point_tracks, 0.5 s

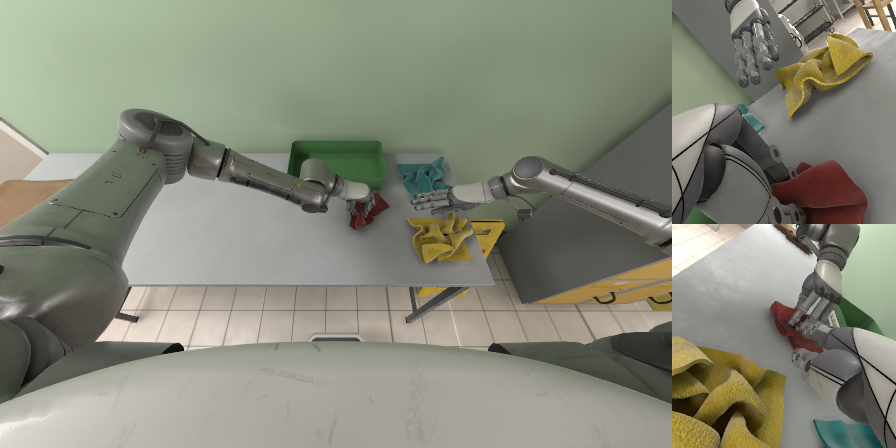R 349 -21 712, -11 52 85, -97 -24 2, 39, tips 30 105 101, 29 155 105, 5 166 110, -19 157 106. L 93 -39 769, 23 50 83, -97 20 14, 8, tips 15 -32 135, 26 -55 136, 6 -57 136, -12 -53 132. Base. Head 0 57. Camera 1454, 0 -54 -84
0: (468.1, 192.3, 0.611)
1: (454.1, 218.6, 0.712)
2: (435.8, 214.2, 0.713)
3: (0.030, 0.105, 0.101)
4: (0.029, 0.155, 0.105)
5: (0.005, 0.166, 0.110)
6: (-0.019, 0.157, 0.106)
10: (356.9, 189.7, 0.669)
11: (358.0, 212.5, 0.771)
12: (366.1, 210.8, 0.767)
13: (0.015, -0.032, 0.135)
14: (0.026, -0.055, 0.136)
15: (0.006, -0.057, 0.136)
16: (-0.012, -0.053, 0.132)
base: (0.000, 0.000, 0.000)
head: (0.001, 0.999)

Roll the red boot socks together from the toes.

0: (468.3, 192.3, 0.611)
1: (454.1, 218.6, 0.712)
2: (436.0, 214.2, 0.713)
3: (0.030, 0.104, 0.102)
5: (0.005, 0.165, 0.111)
10: (352.7, 189.7, 0.675)
11: (355.2, 212.9, 0.775)
12: (361.0, 212.6, 0.770)
13: (0.017, -0.050, 0.130)
14: (0.023, -0.045, 0.133)
15: (0.006, -0.050, 0.134)
16: (-0.012, -0.052, 0.131)
head: (0.002, 0.998)
